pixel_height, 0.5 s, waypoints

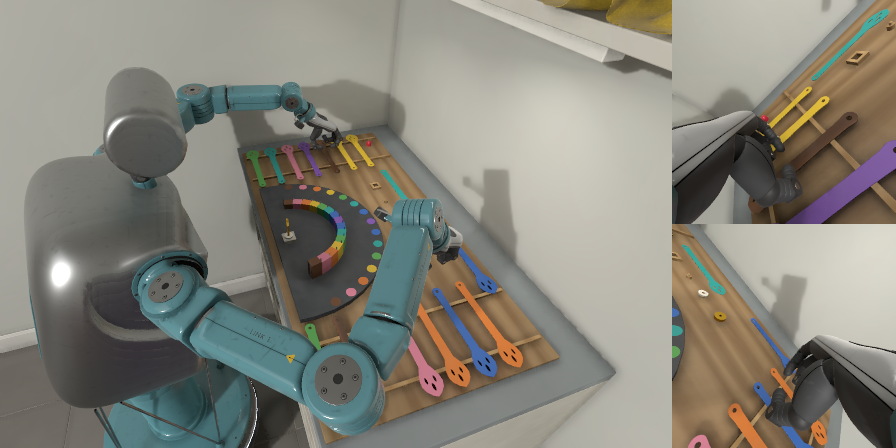R 211 595 529, -1 100 1, 83 0 55, 13, tips 17 27 107, 17 67 108, 6 43 74. L -27 680 1137, 0 100 1, -95 1 -32, 13, tips 17 -27 106, 18 -66 108, 6 -43 74. Base. Camera 719, 1 67 74, 100 -1 0

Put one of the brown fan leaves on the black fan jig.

R460275124499501499501t500500499i500500500m500500499 L325148040500501500501t500500500i499500500m500500499
